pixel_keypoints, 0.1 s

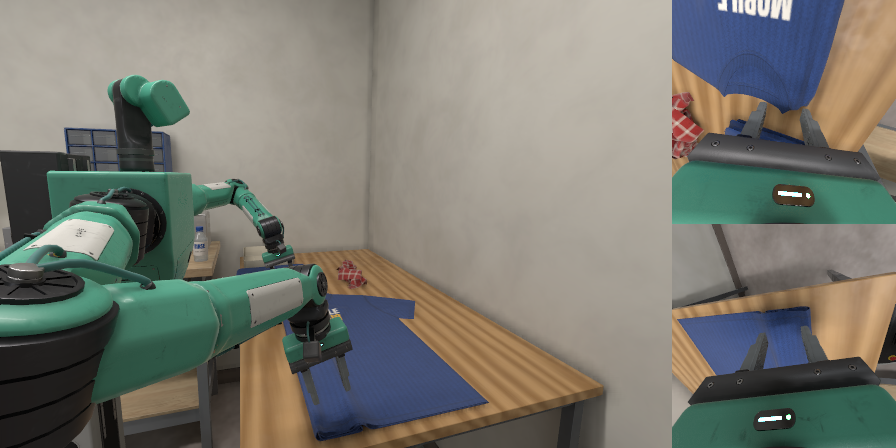R -11 302 578, 24 95 22, -93 29 -23, 50. L -187 209 1176, 25 94 22, -93 30 -23, 50. Base. Camera 477, 1 -99 -15

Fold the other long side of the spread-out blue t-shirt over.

R502646522531722519496742518 L453533509451582507469573508 B500500500
